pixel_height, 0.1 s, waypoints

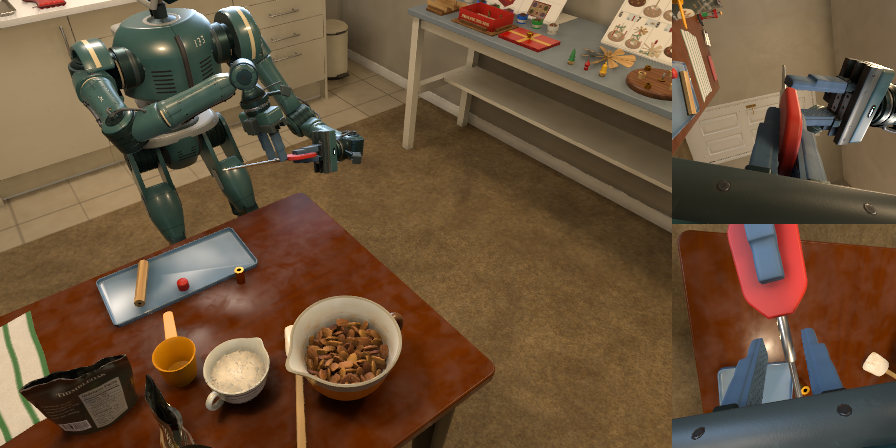R -153 691 1078, 29 94 -15, 73 -32 -61, 32. L -103 720 1118, -68 -28 -67, -5 -90 43, 10. Base. Camera 922, -1 65 76, 100 1 0

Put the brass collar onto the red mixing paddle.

R255147249510518485500 L297155203500500500490 B500500500
